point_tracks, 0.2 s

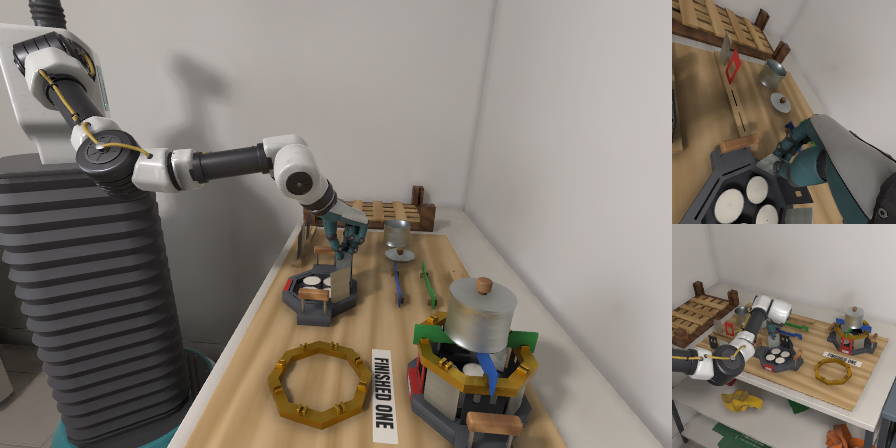R 16 60 708, 4 92 40, 79 -27 54, 0, tips 15 39 125, 24 53 125, 7 54 125, -10 43 56, -22 41 51. Base. Camera 391, 1 -94 -35
0: (340.8, 197.4, 0.661)
1: (338.8, 252.7, 0.703)
2: (346.2, 249.7, 0.713)
3: (0.015, 0.039, 0.125)
4: (0.024, 0.053, 0.125)
5: (0.007, 0.054, 0.125)
6: (-0.010, 0.043, 0.056)
7: (-0.022, 0.041, 0.051)
base: (0.000, 0.000, 0.000)

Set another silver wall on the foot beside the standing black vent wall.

0: (340.8, 197.9, 0.661)
1: (337.1, 253.8, 0.701)
2: (347.8, 249.6, 0.716)
3: (0.015, 0.032, 0.125)
4: (0.024, 0.060, 0.125)
5: (0.007, 0.061, 0.125)
6: (-0.010, 0.043, 0.057)
7: (-0.021, 0.041, 0.051)
